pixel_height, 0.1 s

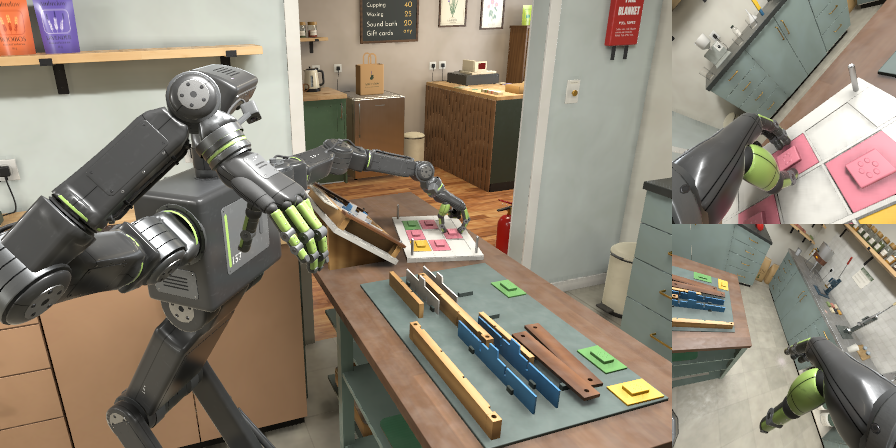R -82 290 653, 0 100 1, 91 0 -41, 96, tips 15 -12 123, 21 106 124, 4 106 125, -13 107 122, -28 104 102. L 364 651 1605, 0 100 0, -100 0 -1, 36, tips 15 -21 124, 24 -72 125, 6 -72 125, -10 -40 65, -22 -40 58. Base. Camera 687, -1 36 93, 100 3 0

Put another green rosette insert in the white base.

R281249397 L452225046500499500501t500501500i500499500m500499500r500500500l500500500 B500500500
